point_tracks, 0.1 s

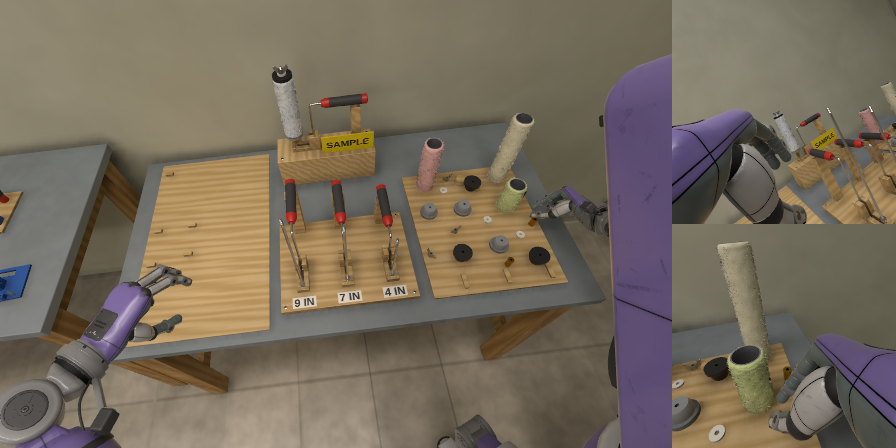R 524 -37 920, -52 25 82, 39 -78 49, 5, tips 15 32 125, 15 60 127, 6 44 74, -10 40 66. L -266 129 591, 36 1 93, -17 98 6, 51, tips 15 -14 124, 24 -80 125, 6 -79 125, -10 -40 66. Base. Camera 861, -6 -54 -84
0: (585.8, 194.3, 0.822)
1: (534.7, 212.4, 0.914)
2: (535.7, 205.1, 0.926)
3: (0.015, 0.032, 0.125)
4: (0.015, 0.060, 0.127)
5: (0.006, 0.044, 0.074)
6: (-0.010, 0.040, 0.066)
10: (108.1, 316.8, 0.479)
11: (173.7, 319.9, 0.593)
12: (179.7, 279.0, 0.589)
13: (0.015, -0.014, 0.124)
14: (0.024, -0.080, 0.125)
15: (0.006, -0.079, 0.125)
16: (-0.010, -0.040, 0.066)
base: (0.000, 0.000, 0.000)

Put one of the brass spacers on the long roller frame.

0: (586.5, 196.2, 0.827)
1: (535.2, 216.3, 0.915)
2: (537.1, 204.2, 0.935)
3: (0.015, 0.022, 0.125)
4: (0.015, 0.073, 0.126)
10: (108.0, 316.9, 0.479)
11: (173.6, 319.9, 0.593)
12: (179.6, 279.0, 0.589)
